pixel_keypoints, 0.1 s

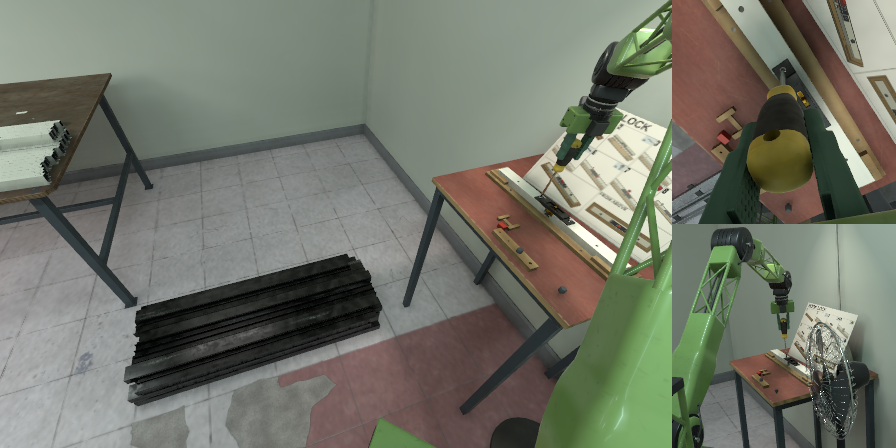R 643 -183 860, 0 70 71, 100 2 -2, 31. Camera 1519, 0 -71 -71

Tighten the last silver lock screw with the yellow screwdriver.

R754337496725399495732399497
